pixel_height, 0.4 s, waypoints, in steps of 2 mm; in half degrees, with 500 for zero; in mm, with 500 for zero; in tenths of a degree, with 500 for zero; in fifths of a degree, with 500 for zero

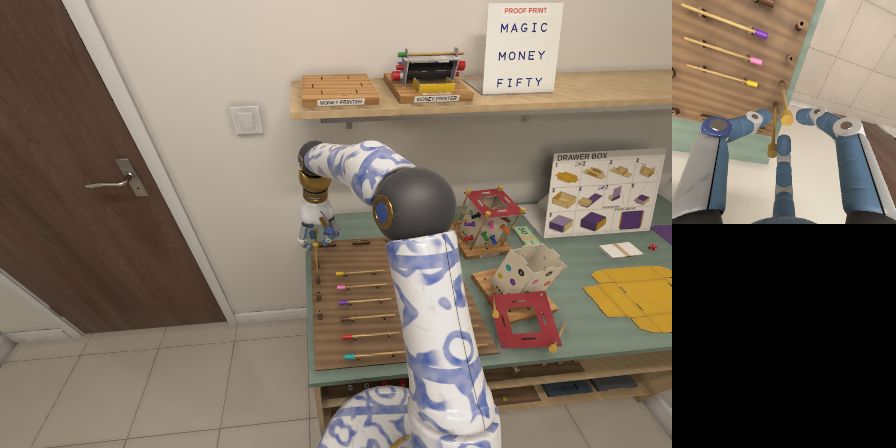R -55 571 542, -4 100 -2, -99 -4 13, 32, tips 0 -25 146, 22 12 146, -20 11 147. Base. Head -2 43. Camera 1563, 0 68 73, 100 0 0

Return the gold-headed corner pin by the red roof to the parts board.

R314233509500500500502t500499500i501501500m498501500 B500500500 E500500
